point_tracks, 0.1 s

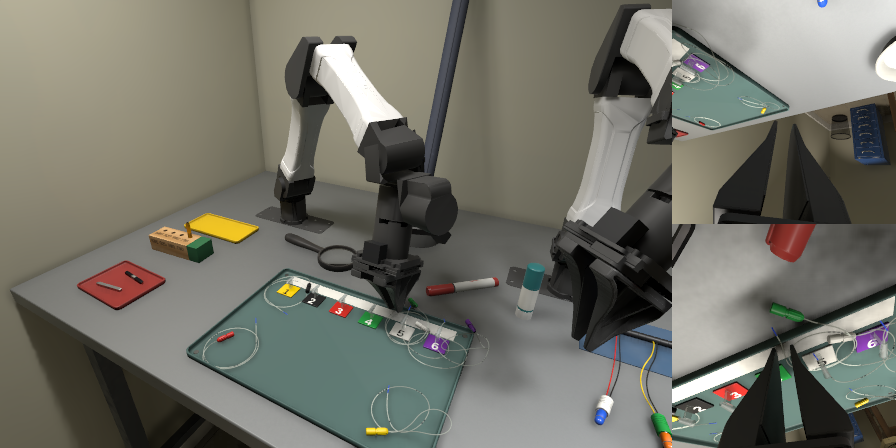R 99 132 630, -12 98 18, 74 20 -64, 13. L 268 119 406, -56 79 25, 21 43 -88, 14. Camera 422, -1 -89 -46
0: (406.1, 232.0, 0.608)
1: (386.9, 299.6, 0.640)
2: (403.8, 306.4, 0.619)
10: (675.9, 248.1, 0.376)
11: (600.4, 346.7, 0.391)
12: (575.1, 324.8, 0.421)

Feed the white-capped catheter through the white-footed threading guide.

0: (406.5, 232.2, 0.607)
1: (387.6, 300.2, 0.639)
2: (404.6, 306.8, 0.617)
